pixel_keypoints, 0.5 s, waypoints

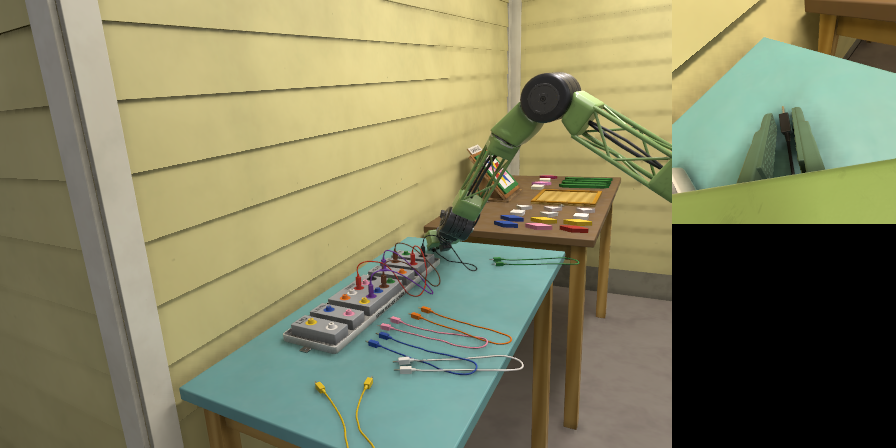R 348 85 1777, -14 36 92, 97 -13 20, 22. Base. Camera 1400, -8 -96 -26

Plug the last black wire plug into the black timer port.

R606518501592535502597534499
